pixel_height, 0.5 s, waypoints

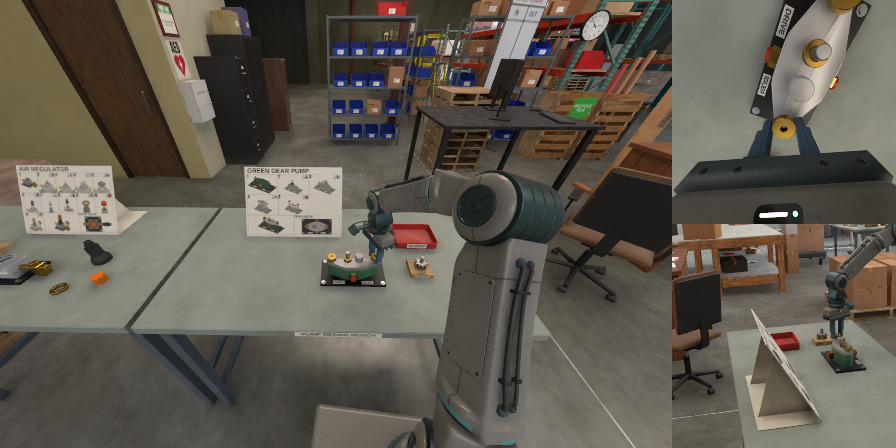R 136 555 553, 3 100 1, -44 1 90, 31. Camera 646, 0 60 80, 100 0 0

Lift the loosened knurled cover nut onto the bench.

R374255091497375499491
